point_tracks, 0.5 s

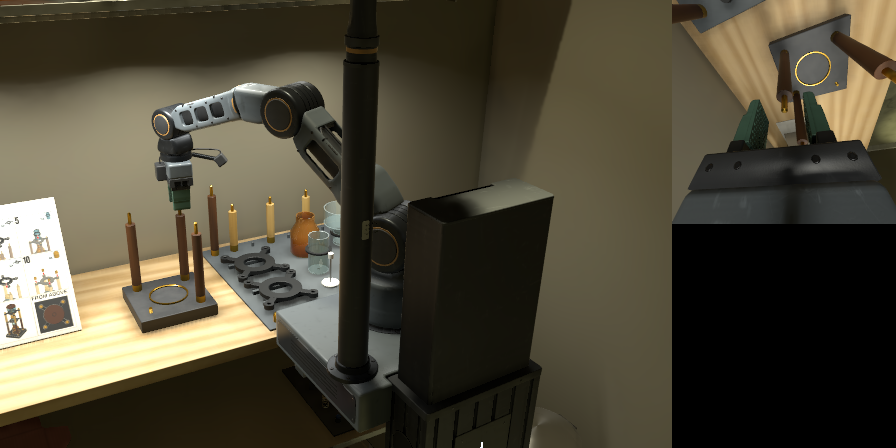R -362 -55 1667, -2 91 41, 36 39 -85, 44. Base. Camera 880, 2 -91 -41
0: (174.7, 149.7, 1.617)
1: (176.2, 194.1, 1.694)
2: (181.2, 204.2, 1.639)
base: (0.000, 0.000, 0.000)

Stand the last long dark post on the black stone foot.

0: (184.3, 131.4, 1.655)
1: (180.1, 176.2, 1.726)
2: (200.5, 181.8, 1.696)
